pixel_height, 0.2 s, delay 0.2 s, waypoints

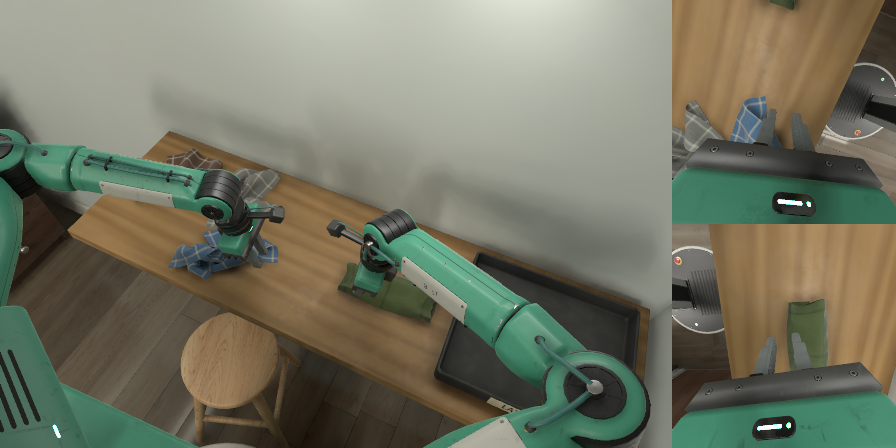R 54 831 465, -19 98 10, 29 -5 96, 23. L -163 840 536, 22 97 -1, -29 5 -96, 23. Base. Camera 927, 0 80 60, 100 0 0

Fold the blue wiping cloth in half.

R360283097500500500500 L258256087500500500500 B499577533
